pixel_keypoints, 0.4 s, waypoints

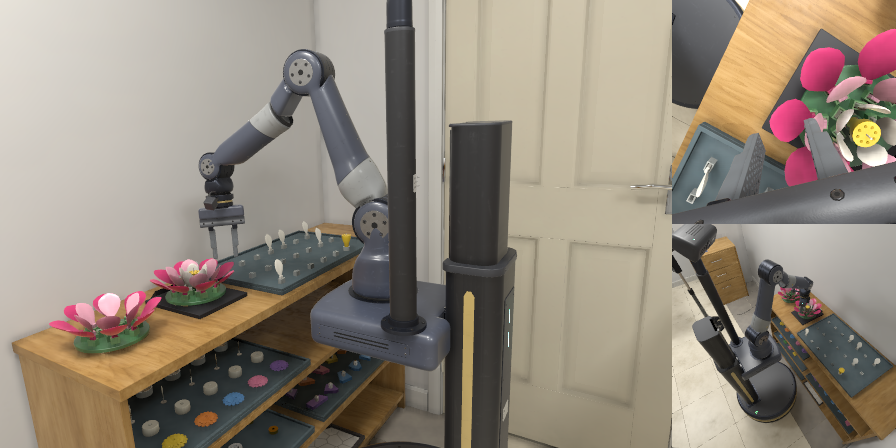R -286 75 1216, 7 99 13, -96 10 -25, 40. Base. Camera 468, -4 -97 -22

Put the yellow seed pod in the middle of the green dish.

R421462570433526559414525584
